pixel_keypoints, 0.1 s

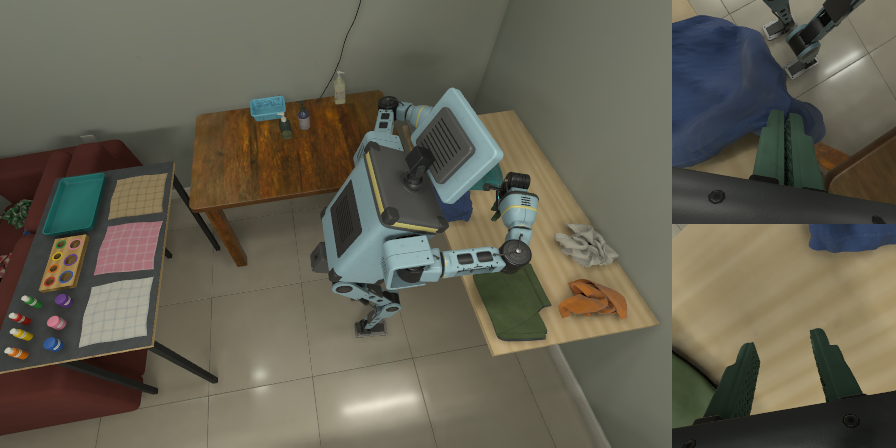R 669 -44 1489, -3 54 84, 21 -82 53, 43. L 449 -252 1638, -23 82 53, -83 -45 33, 3. Base. Camera 2207, -4 -55 -83

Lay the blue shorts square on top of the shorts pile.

L606384496595420495596421498 B500508500
